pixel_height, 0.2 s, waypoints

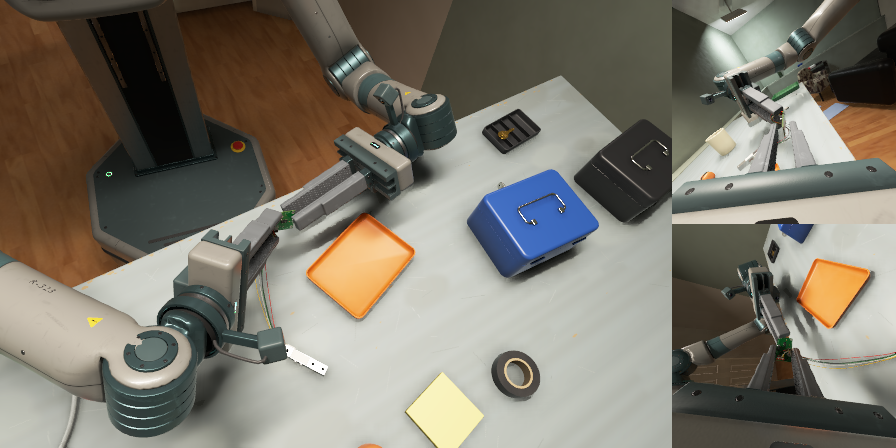R -43 522 266, 30 49 82, -9 87 -48, 29. L -8 536 300, -79 13 -61, -53 38 76, 22. Camera 621, 8 88 47, 100 -9 0

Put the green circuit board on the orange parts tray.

R272229097496501500471 L315200094504494493500
